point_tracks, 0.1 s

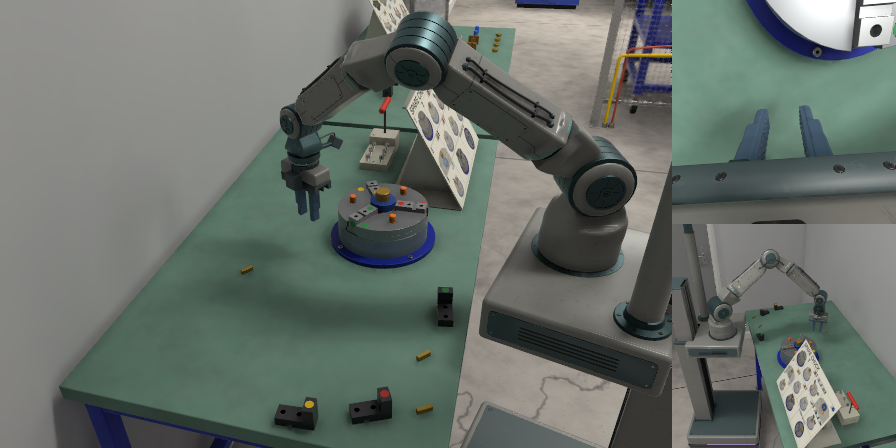R -61 -27 1369, 5 84 55, 70 36 -61, 30. Base. Camera 1679, -4 -84 -55
0: (303.7, 163.2, 1.303)
1: (300.2, 206.9, 1.384)
2: (315.2, 214.7, 1.354)
base: (0.000, 0.000, 0.000)

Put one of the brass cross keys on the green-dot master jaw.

0: (283.2, 174.8, 1.297)
1: (280.9, 217.9, 1.378)
2: (294.7, 226.5, 1.347)
